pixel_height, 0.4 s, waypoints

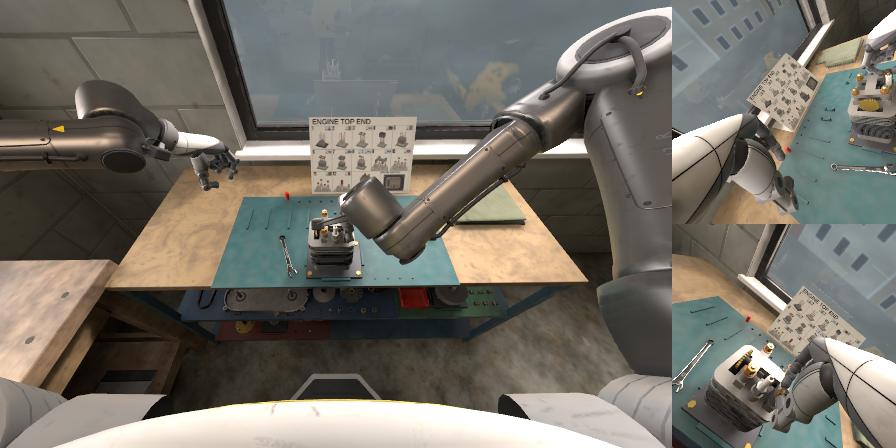R 28 457 362, 0 100 3, -9 -3 100, 4, tips 17 35 122, 19 64 123, 7 47 71, -10 44 64. L -286 370 448, 0 100 0, -58 0 -81, 13, tips 16 -30 123, 18 -72 124, 7 -47 80, -11 -44 71. Base. Head 0 50. Camera 667, 0 77 64, 100 0 0

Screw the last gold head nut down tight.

R346228210500438501496t501508498i501494498m500500503r500500503 L223181297500500500499t500500500i500500500m500500500r500500500 B500500500
